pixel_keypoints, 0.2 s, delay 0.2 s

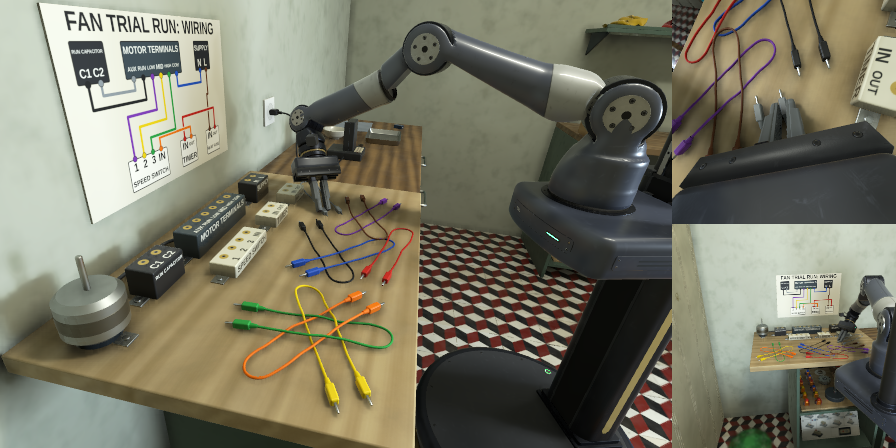R -32 -43 921, 19 96 -19, -93 11 -36, 10. Base. Camera 388, 6 -89 -44

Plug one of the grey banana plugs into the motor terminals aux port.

R474384455487457471479459474 B500500500
